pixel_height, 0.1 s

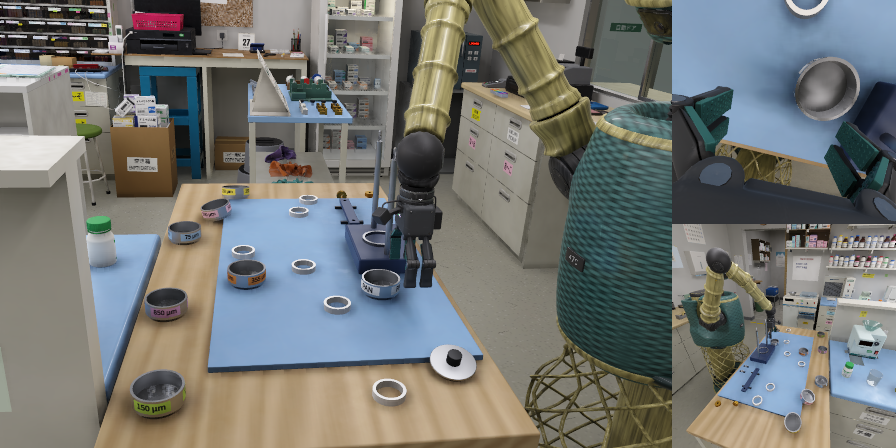R 162 505 1027, 0 100 0, -14 0 99, 112. Base. Camera 581, 2 37 93, 100 -4 0

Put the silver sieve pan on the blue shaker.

R400268076500500500484 B500500500
